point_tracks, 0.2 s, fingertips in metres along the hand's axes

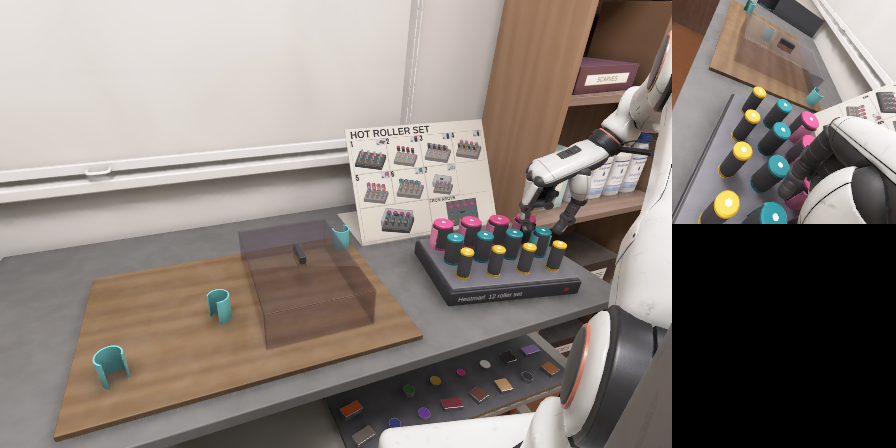R 463 3 896, -2 88 48, -100 -7 7, 25, tips 21 34 176, 21 99 178, 9 62 97, -15 59 83, -32 58 75. Base. Camera 540, 2 -88 -47
0: (557.9, 174.2, 0.839)
1: (552.9, 225.2, 0.894)
2: (531.9, 223.8, 0.898)
3 thumb: (0.021, 0.034, 0.176)
4 index: (0.021, 0.099, 0.178)
5 middle: (0.009, 0.062, 0.097)
6 ring: (-0.015, 0.059, 0.083)
7 little: (-0.032, 0.058, 0.075)
base: (0.000, 0.000, 0.000)

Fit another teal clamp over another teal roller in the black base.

0: (548.2, 161.3, 0.816)
1: (544.5, 214.6, 0.871)
2: (521.6, 213.0, 0.875)
3 thumb: (0.021, 0.032, 0.176)
4 index: (0.021, 0.101, 0.178)
5 middle: (0.009, 0.062, 0.100)
6 ring: (-0.015, 0.057, 0.088)
7 little: (-0.031, 0.056, 0.082)
